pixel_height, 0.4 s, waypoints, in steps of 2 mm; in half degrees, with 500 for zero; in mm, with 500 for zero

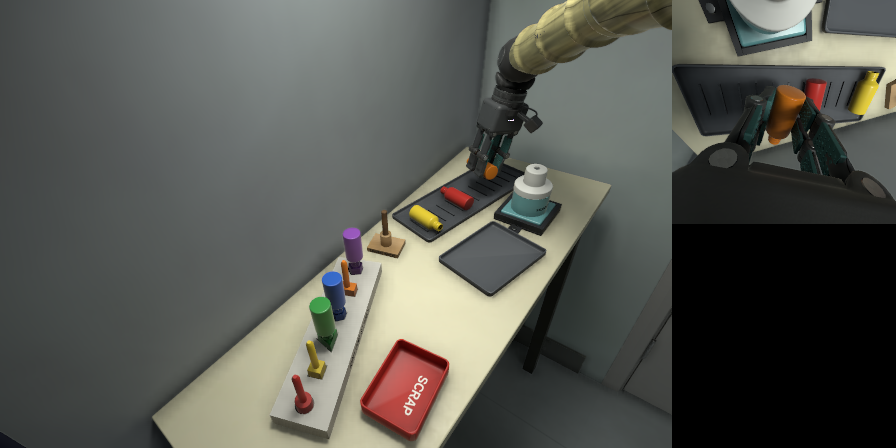R 277 510 790, -22 97 -5, -92 -22 -34, 32. Camera 1397, -8 63 77, 99 13 0

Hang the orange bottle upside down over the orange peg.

R462171456469535523495
